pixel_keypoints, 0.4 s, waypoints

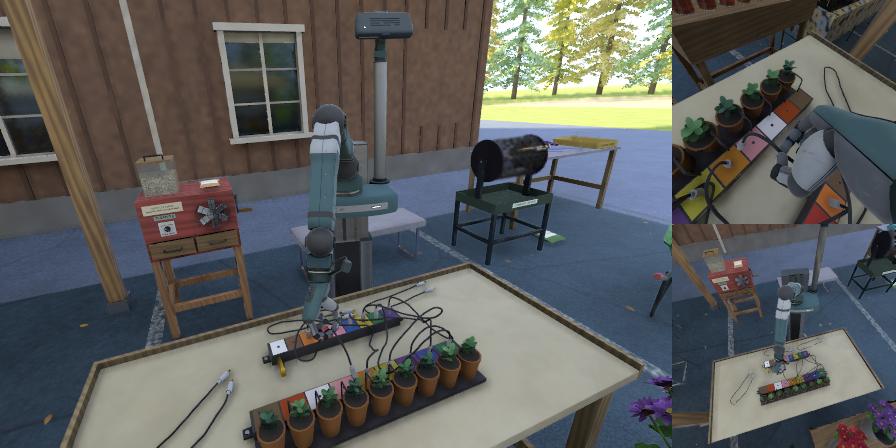R -7 279 832, 52 82 25, -72 58 -39, 0, tips 18 37 107, 19 52 109, 7 45 62. Base. Camera 712, -5 -93 -37

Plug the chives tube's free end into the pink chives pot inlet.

R469609500497658500491666500t501510495i503490494m500499501 B500500500
